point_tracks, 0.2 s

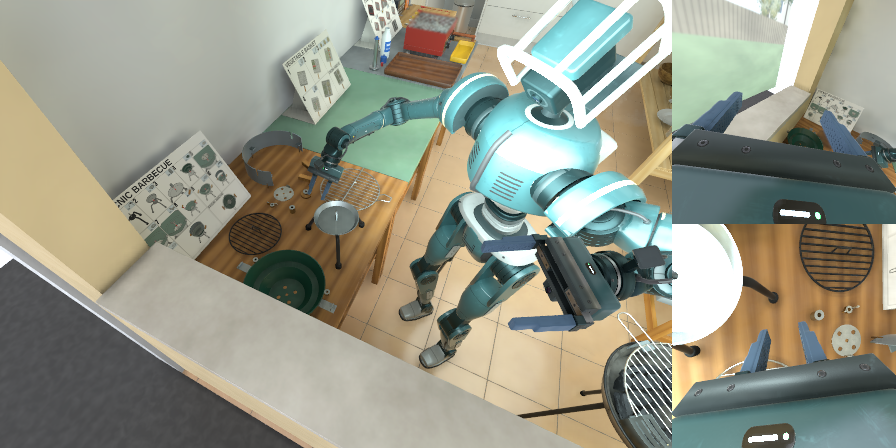R -68 -108 1142, -35 80 48, -92 -40 -1, 40. L 239 82 459, -100 7 4, -3 -79 61, 110. Base. Camera 941, 0 -62 -78
0: (327.5, 162.2, 1.085)
1: (323.6, 196.0, 1.143)
2: (308.0, 189.1, 1.142)
10: (590.1, 275.7, 0.455)
11: (488.6, 243.0, 0.499)
12: (520.8, 325.9, 0.419)
base: (0.000, 0.000, 0.000)

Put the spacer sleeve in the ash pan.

0: (323.9, 163.7, 1.089)
1: (319.9, 197.3, 1.146)
2: (304.7, 188.9, 1.154)
10: (590.0, 275.7, 0.455)
11: (488.6, 243.0, 0.499)
12: (520.8, 325.9, 0.419)
